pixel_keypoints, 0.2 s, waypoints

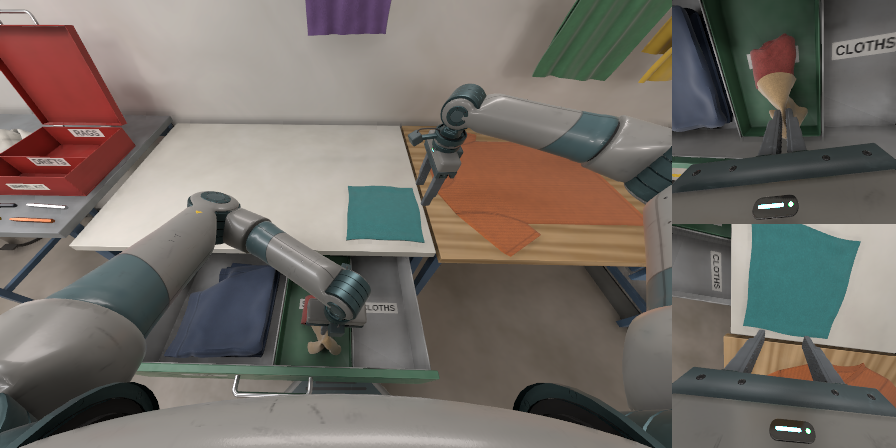R 263 -99 690, 0 55 84, 0 -84 55, 70. L -25 288 627, -18 61 77, 98 11 14, 8. Base. Head 0 51. Camera 794, 0 -62 -78

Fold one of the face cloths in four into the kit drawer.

R600403500589467500583433500 L505638515499657511492657513 B500500500
